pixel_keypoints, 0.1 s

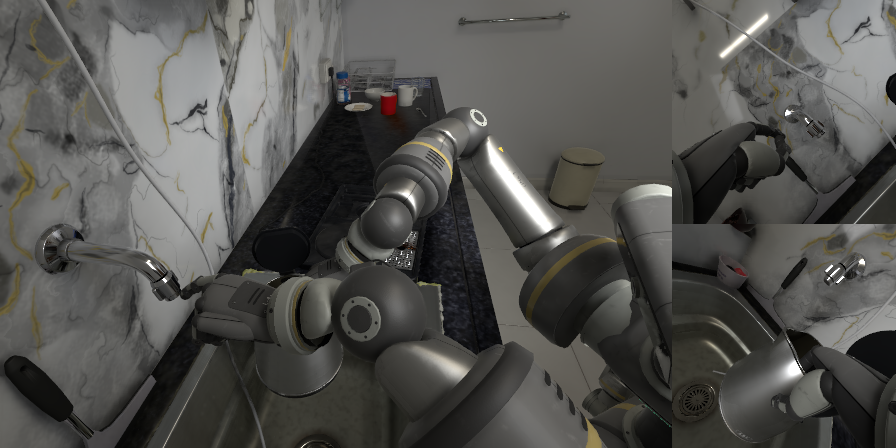R -20 155 600, 2 83 56, -100 3 -1, 0, tips 12 32 104, 15 43 104, 3 42 105, -11 42 103, -23 56 91. L -128 114 391, -49 61 63, 82 58 7, 0, tips 28 -65 79, 24 -92 102, 4 -34 54, -8 -32 49, -18 -31 46. Camera 588, -7 -83 -56

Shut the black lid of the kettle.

R494514504503598506488599507t501530484i502486493m500495498r501494497l499499500 L423565491t500500500i500500500m500500500r500501500l501500500
